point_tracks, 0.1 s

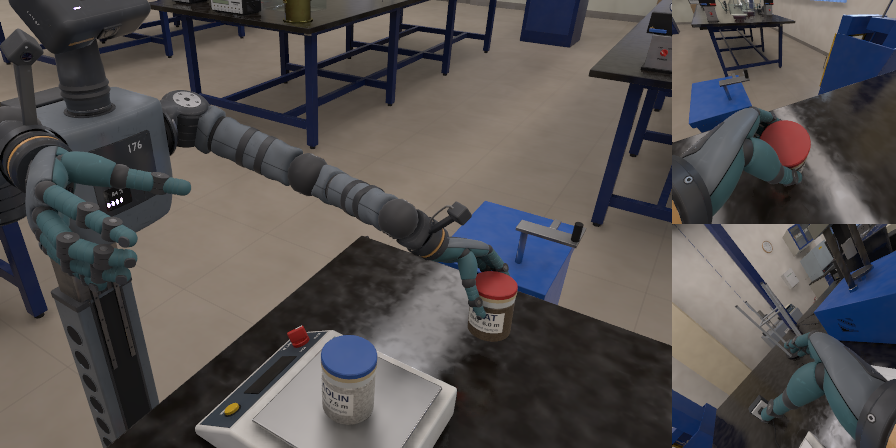R -157 -10 470, 97 25 -1, -12 43 -89, 96, tips 15 -12 123, 21 106 124, 4 106 125, -13 107 122, -28 104 102. L 264 125 923, 44 90 4, -70 37 -62, 68, tips 14 -5 126, 21 -87 126, 4 -89 126, -12 -86 122, -27 -87 110. Camera 1594, 0 -86 -52
0: (16.4, 176.4, 0.471)
1: (176.9, 185.9, 0.522)
2: (119.9, 242.4, 0.418)
3: (0.015, -0.012, 0.123)
4: (0.021, 0.106, 0.124)
5: (0.004, 0.106, 0.125)
6: (-0.013, 0.107, 0.122)
7: (-0.028, 0.104, 0.102)
10: (461.5, 233.1, 0.918)
11: (478.0, 309.4, 0.895)
12: (505.4, 285.6, 0.950)
13: (0.014, -0.005, 0.126)
14: (0.021, -0.087, 0.126)
15: (0.004, -0.089, 0.126)
16: (-0.012, -0.086, 0.122)
17: (-0.027, -0.087, 0.110)

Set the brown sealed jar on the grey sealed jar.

0: (16.1, 176.3, 0.471)
1: (176.6, 185.9, 0.522)
2: (119.5, 242.3, 0.418)
10: (463.9, 213.6, 0.899)
11: (483.3, 288.9, 0.881)
12: (506.3, 269.7, 0.926)
13: (0.017, -0.016, 0.126)
14: (0.021, -0.077, 0.125)
15: (0.004, -0.088, 0.126)
16: (-0.012, -0.085, 0.122)
17: (-0.028, -0.087, 0.109)
